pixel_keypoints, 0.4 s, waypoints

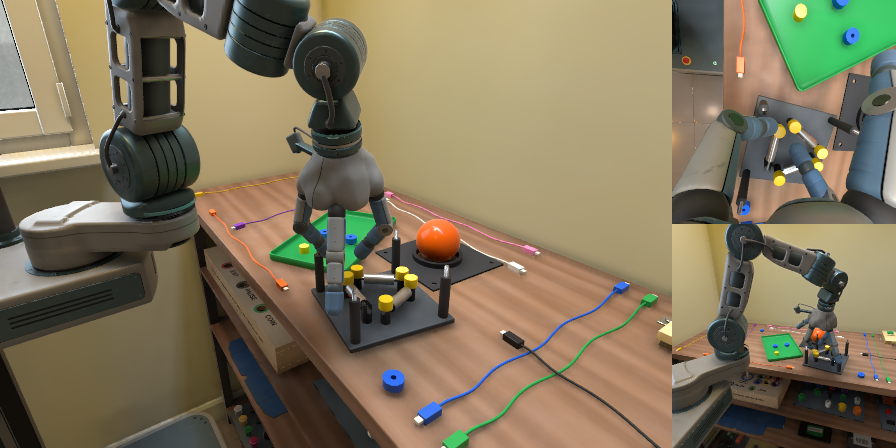R 12 35 580, 6 80 59, 99 2 -13, 27, tips 0 -23 157, 120 0 141, 0 23 157, -120 0 142. Base. Camera 345, -3 -92 -38

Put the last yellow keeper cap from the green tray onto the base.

R480376623469485593502486591t500500500i503500497m500501500r496500496
